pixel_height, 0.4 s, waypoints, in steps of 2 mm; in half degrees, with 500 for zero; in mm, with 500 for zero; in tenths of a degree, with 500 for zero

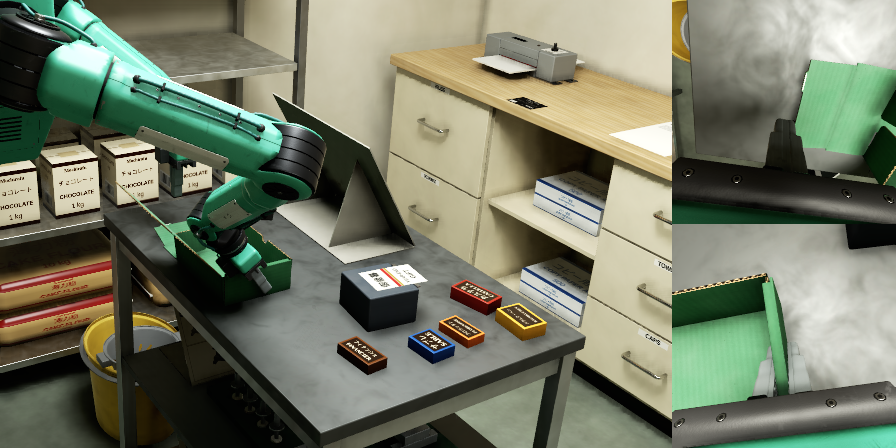R -94 896 1634, 46 83 31, 55 1 -84, 9. L -314 833 1943, 0 100 0, 56 0 -83, 0. Base. Camera 1763, 3 42 91, 100 -6 0

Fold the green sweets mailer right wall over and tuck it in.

R262285431501500498491 L177217430500500500501 B500500500
